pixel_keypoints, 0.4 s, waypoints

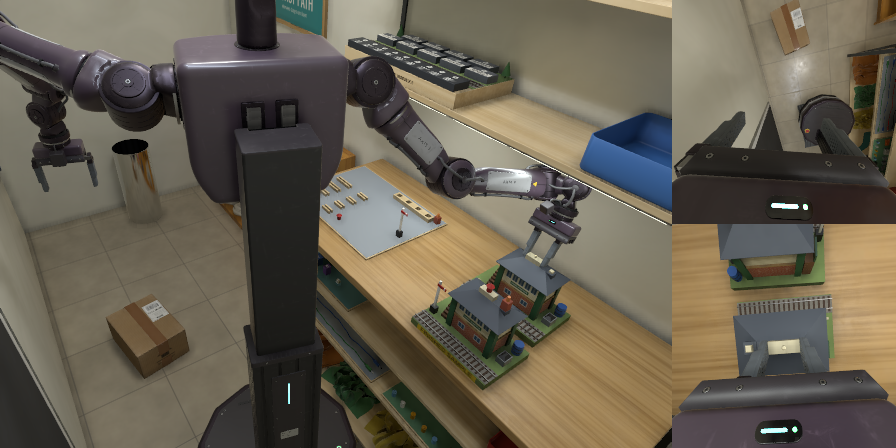R 529 86 1231, -32 87 38, -59 -50 63, 43. L -721 -109 1266, -5 81 59, 95 -14 28, 110. Base. Camera 941, 5 -80 -59

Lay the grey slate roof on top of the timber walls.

R719490503706557505688541500 L223379500262435500209443500 B500500500
